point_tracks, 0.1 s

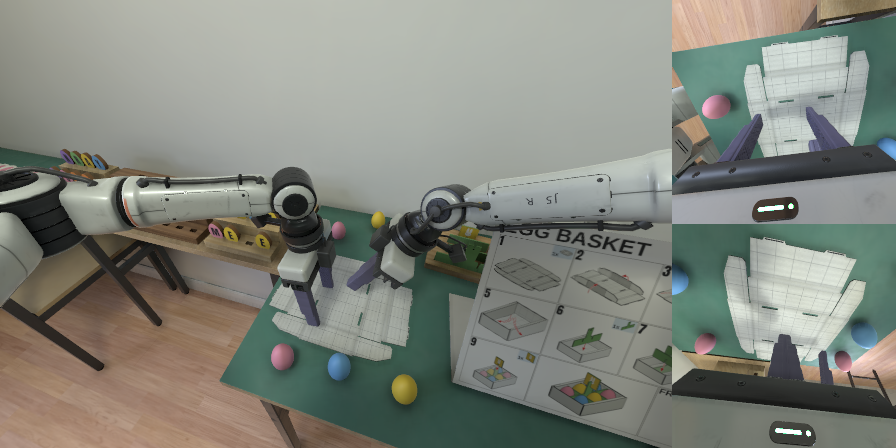R 39 124 542, -48 57 67, -29 61 -74, 0. L -31 157 530, 12 78 61, 28 -62 73, 81. Base. Camera 505, 0 -76 -65
0: (388.5, 253.5, 0.462)
1: (354.7, 278.0, 0.550)
2: (352.4, 285.4, 0.535)
10: (309.4, 258.7, 0.457)
11: (327.2, 280.0, 0.568)
12: (311.3, 321.2, 0.493)
base: (0.000, 0.000, 0.000)

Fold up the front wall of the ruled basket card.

0: (388.2, 254.2, 0.463)
1: (354.4, 278.5, 0.550)
2: (352.2, 285.9, 0.535)
10: (303.5, 271.9, 0.424)
11: (318.1, 298.7, 0.524)
12: (304.8, 330.8, 0.470)
